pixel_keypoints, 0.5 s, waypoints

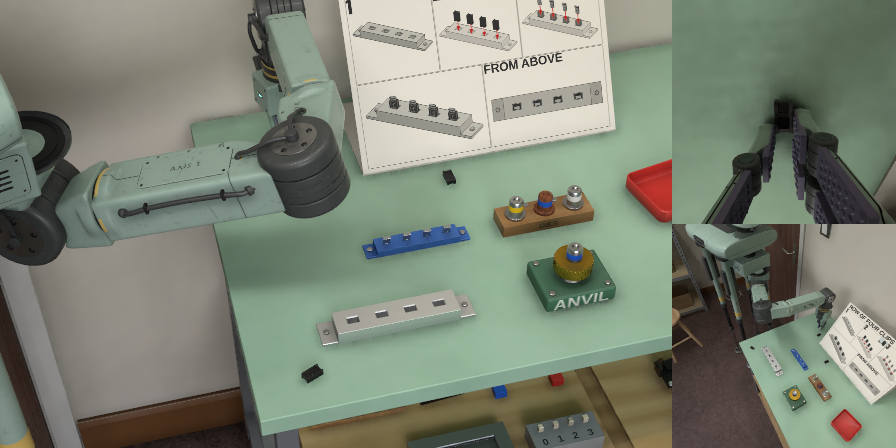R -73 -119 1774, 3 74 67, 87 -36 35, 14. Base. Camera 1121, -3 -74 -67

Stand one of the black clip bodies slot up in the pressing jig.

R448246454448354454464344453 B500500500
